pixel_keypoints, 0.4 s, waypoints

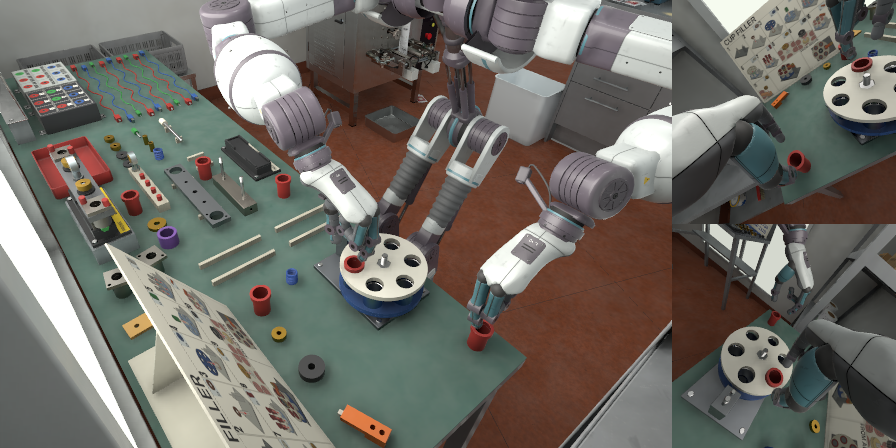R 25 38 827, -3 75 66, 74 46 -49, 26, tips 22 26 153, 22 90 155, 9 55 79. L 264 144 757, -2 74 67, 78 -41 48, 31, tips 21 -23 153, 22 -93 155, 9 -55 93. Base. Camera 710, 3 -74 -67

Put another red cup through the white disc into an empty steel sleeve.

R486406526481473531490498515t500499500i500501500m500500513 L670558512660617512641642509t500500500i500500500m500500500 B500500500
